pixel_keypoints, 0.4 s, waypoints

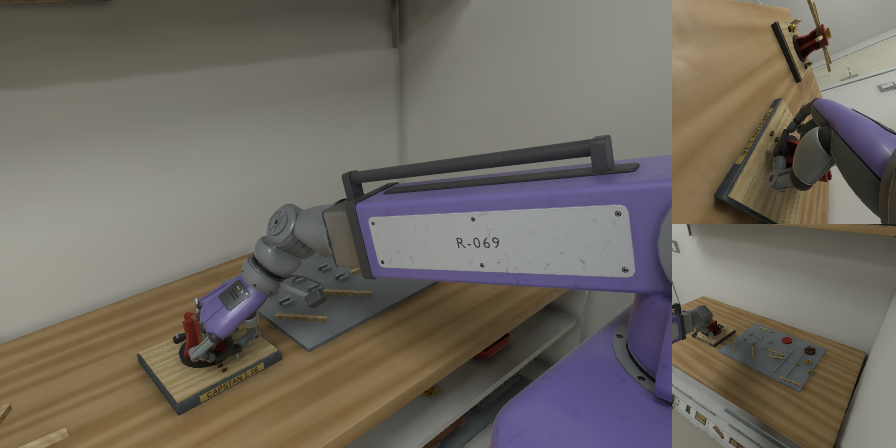R -172 203 757, -18 76 63, -78 29 -56, 19, tips 15 20 106, 17 76 105, 7 33 73, -8 29 67, -17 31 59. Base. Camera 498, -7 -93 -37

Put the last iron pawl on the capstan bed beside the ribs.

R395625504399693499384703510t500504499i500497499m500500500r500500499l501500501 B500500500
